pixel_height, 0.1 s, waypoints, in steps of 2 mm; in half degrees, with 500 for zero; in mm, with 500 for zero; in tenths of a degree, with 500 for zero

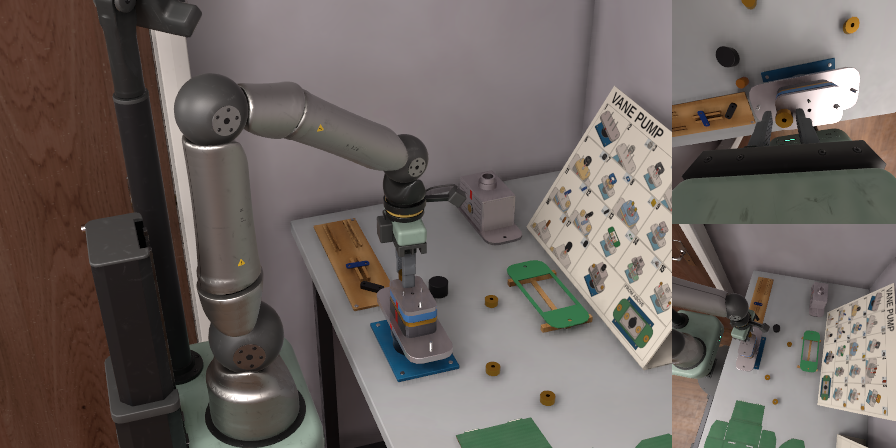R 72 1001 1400, 0 100 0, 17 0 -99, 34. Base. Camera 1993, -3 54 84, 100 5 0

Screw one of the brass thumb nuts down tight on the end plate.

R405272496500501500466 B500499500
